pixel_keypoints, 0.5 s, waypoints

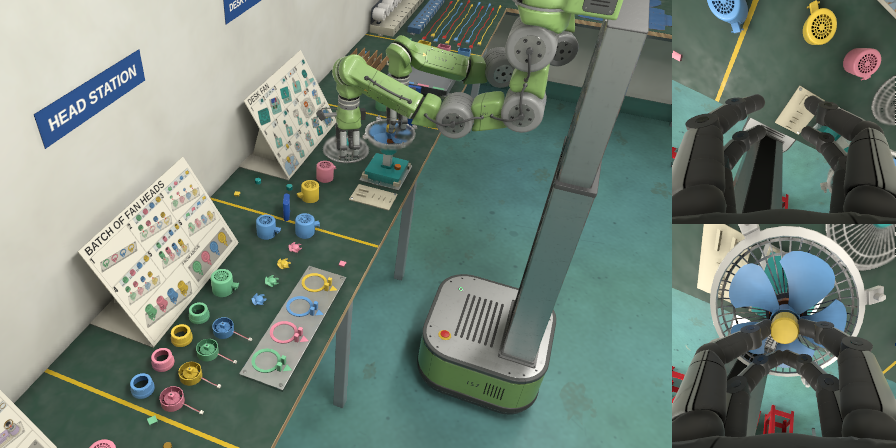R 194 -314 1966, -1 79 61, -7 -61 79, 19, tips 19 -17 145, 18 19 145, -18 3 145, -18 -6 145. L 32 -217 1789, -3 77 64, -13 -64 76, 39, tips 18 28 146, 18 -27 147, -18 -28 146, -18 28 147. Base. Camera 1197, 3 -77 -64

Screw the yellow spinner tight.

R561306493553359498559356489t500534479i500452465m500455457r500546459 L511335500508380502511398498t500500501i500501500m500500500r500500499
